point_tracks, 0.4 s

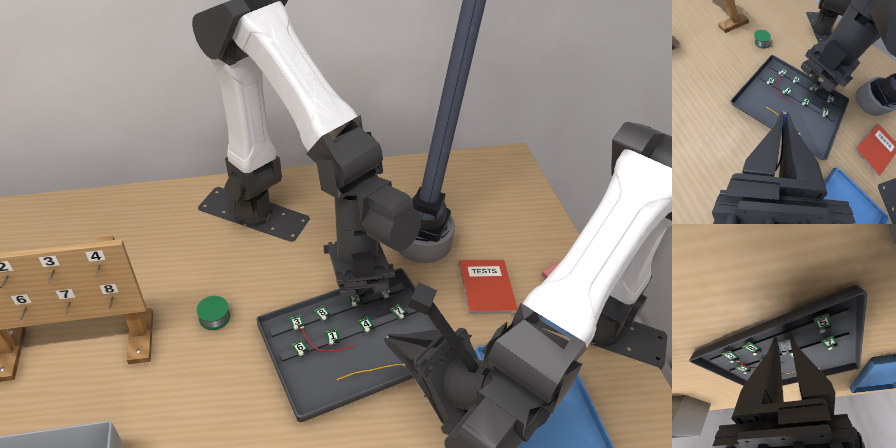R 27 98 970, 5 86 51, 99 -12 12, 17. L 72 146 780, -59 3 81, 69 -51 52, 5. Camera 795, 0 -70 -71
0: (350.1, 219.7, 0.909)
1: (341.0, 288.1, 0.968)
2: (364.4, 284.9, 0.972)
10: (465.8, 353.7, 0.683)
11: (399.3, 334.4, 0.786)
12: (386.6, 346.3, 0.774)

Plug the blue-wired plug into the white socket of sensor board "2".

0: (340.1, 214.1, 0.880)
1: (344.2, 290.7, 0.924)
2: (361.2, 285.7, 0.930)
10: (465.7, 353.7, 0.683)
11: (399.0, 334.6, 0.786)
12: (386.8, 346.0, 0.774)
